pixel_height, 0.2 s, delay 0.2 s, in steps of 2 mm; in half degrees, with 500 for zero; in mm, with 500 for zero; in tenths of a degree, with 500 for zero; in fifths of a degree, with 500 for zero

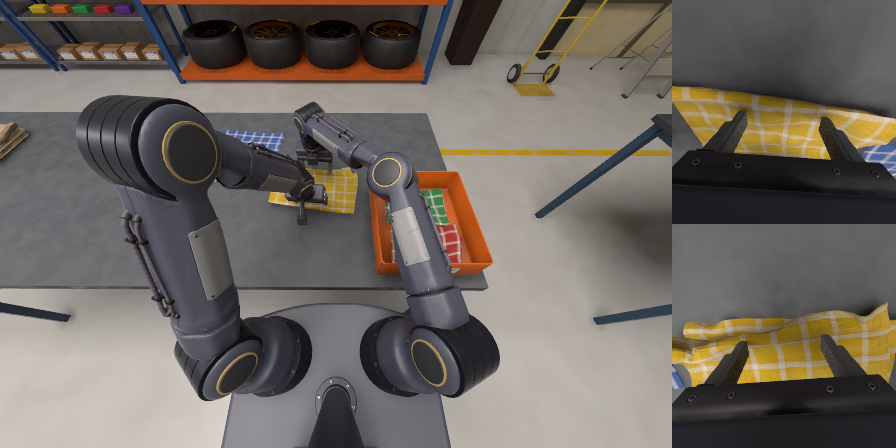R -71 596 606, 1 99 12, 100 0 -10, 88. L -84 597 464, 5 91 42, -100 1 10, 88. Base. Head 0 58. Camera 1451, 0 85 53, 100 0 0

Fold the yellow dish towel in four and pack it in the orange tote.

R315173419 L310202420500500501500 B500500500 E500500
